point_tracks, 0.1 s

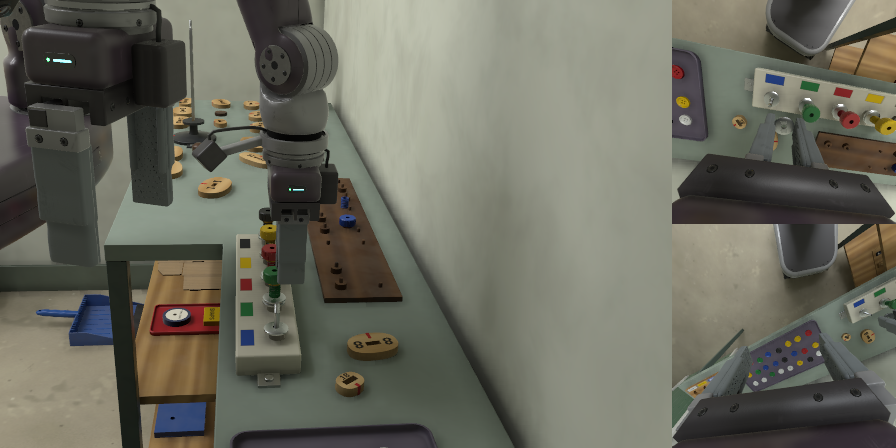R -145 -7 455, -6 92 39, 20 -37 91, 94. L -51 45 756, -6 92 40, -13 -40 91, 27. Base. Camera 442, 5 -92 -39
0: (102.3, 25.7, 0.408)
1: (68.8, 246.4, 0.404)
2: (154.2, 184.3, 0.507)
10: (292.4, 160.6, 0.708)
11: (287.6, 254.8, 0.777)
12: (290.5, 274.0, 0.735)
base: (0.000, 0.000, 0.000)

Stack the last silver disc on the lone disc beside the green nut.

0: (102.0, 25.8, 0.408)
1: (68.5, 246.6, 0.403)
2: (154.0, 184.3, 0.507)
10: (279.7, 174.7, 0.689)
11: (275.9, 270.6, 0.756)
12: (278.1, 289.9, 0.717)
